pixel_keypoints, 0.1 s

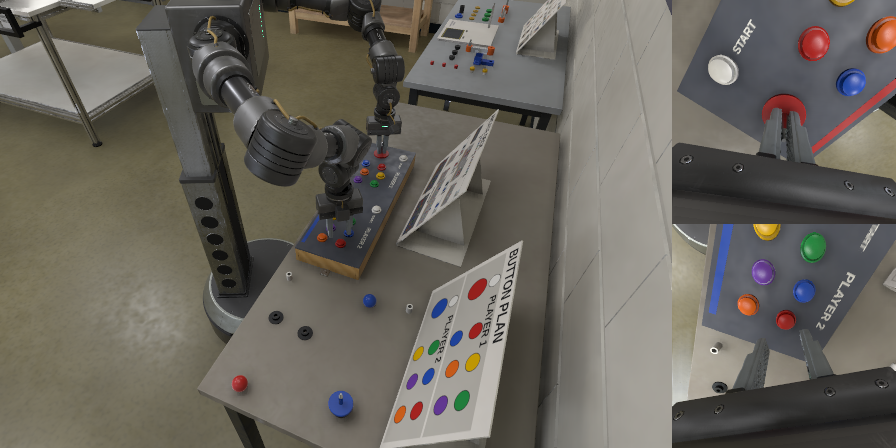R 9 18 1103, 1 71 70, 97 -17 15, 38. L 158 -258 1438, 1 71 71, -100 5 -4, 8. Base. Camera 907, -1 -71 -70

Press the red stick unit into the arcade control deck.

R507457474 L547341499537388499551386499 B500500500
